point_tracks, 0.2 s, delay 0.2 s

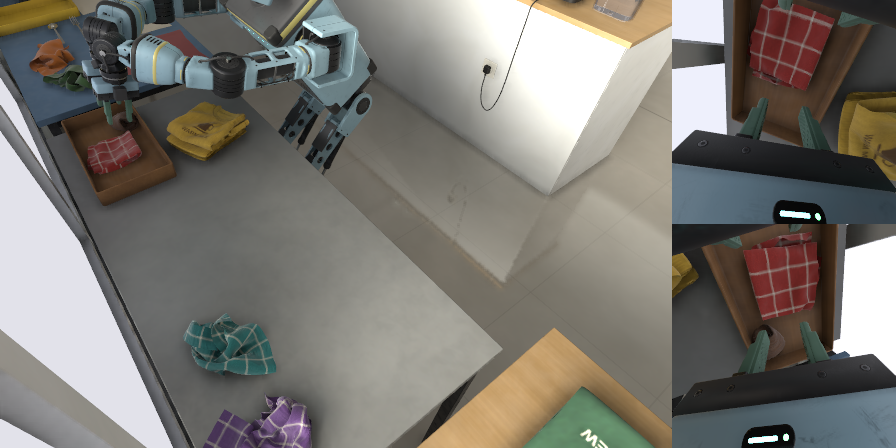R -703 -383 1367, -22 74 63, -77 27 -58, 44. L -642 -314 1309, -20 75 63, 77 -27 57, 44. Base. Camera 954, 0 -65 -76
0: (103.7, 61.7, 1.291)
1: (118.9, 98.4, 1.385)
2: (96.9, 100.6, 1.348)
10: (114.0, 78.6, 1.233)
11: (129.8, 115.8, 1.327)
12: (107.1, 118.7, 1.290)
base: (0.000, 0.000, 0.000)

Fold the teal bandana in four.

0: (102.6, 59.1, 1.282)
1: (117.5, 96.3, 1.376)
2: (95.3, 98.3, 1.338)
10: (112.4, 76.2, 1.223)
11: (128.2, 113.8, 1.317)
12: (105.2, 116.6, 1.281)
